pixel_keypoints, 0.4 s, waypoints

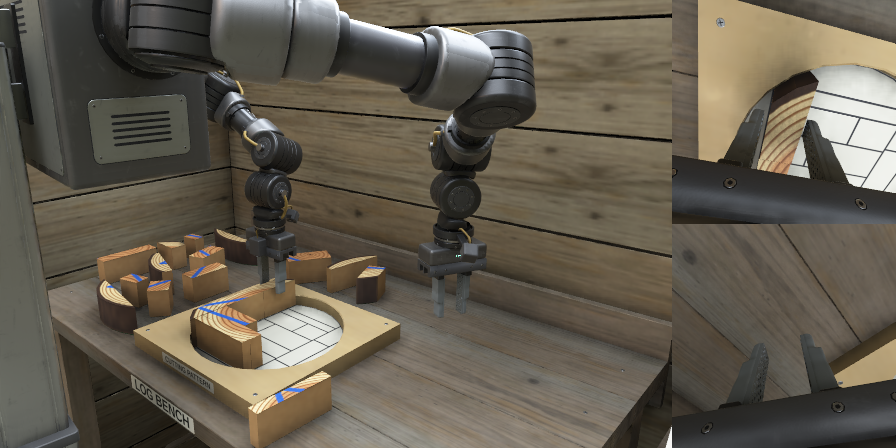R 203 149 1044, 1 96 29, -94 11 -32, 34. L -137 130 1259, 1 96 29, 73 19 -66, 41. Base. Camera 556, -1 -96 -29

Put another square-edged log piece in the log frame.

R615528500 L429483505440567507421558504 B500500500
